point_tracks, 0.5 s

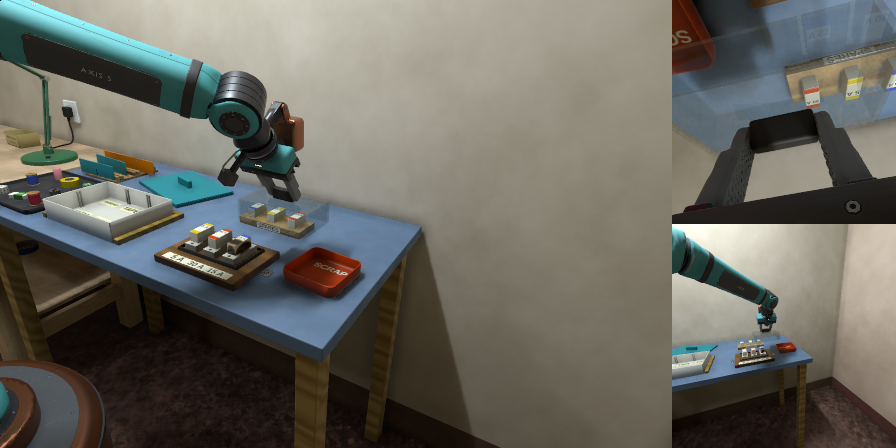R -109 -68 813, 22 55 80, -88 -24 40, 49. Camera 1203, 5 -91 -41
0: (261.2, 149.7, 0.716)
1: (296.7, 193.9, 0.799)
2: (269.0, 187.1, 0.827)

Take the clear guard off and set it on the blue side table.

0: (328.9, 168.6, 0.770)
1: (353.9, 207.4, 0.854)
2: (330.0, 201.6, 0.878)
